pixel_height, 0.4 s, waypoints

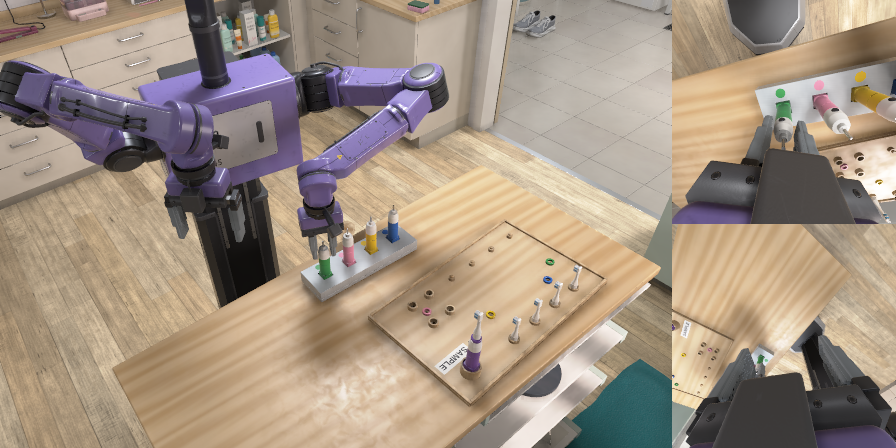R -254 638 734, 0 100 0, -99 0 13, 94. L -74 892 939, 0 100 0, 98 0 21, 33. Base. Camera 1004, -3 65 76, 100 5 0

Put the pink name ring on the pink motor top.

R210229366 L335232181500491500500 B500500500
